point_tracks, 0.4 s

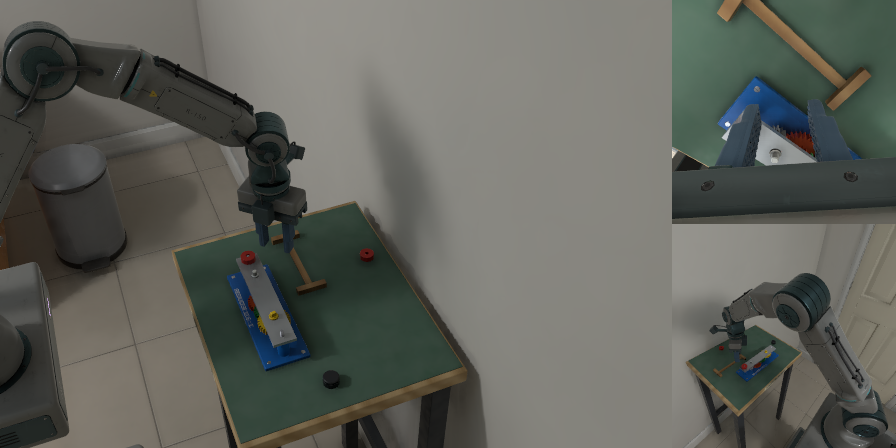R -107 32 1376, 2 75 66, 92 24 -31, 38. Base. Camera 1014, -2 -75 -66
0: (270.1, 188.5, 1.297)
1: (260.9, 236.6, 1.385)
2: (290.0, 244.6, 1.367)
base: (0.000, 0.000, 0.000)

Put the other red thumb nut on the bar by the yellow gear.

0: (314.5, 183.0, 1.312)
1: (300.8, 238.5, 1.385)
2: (333.5, 230.8, 1.399)
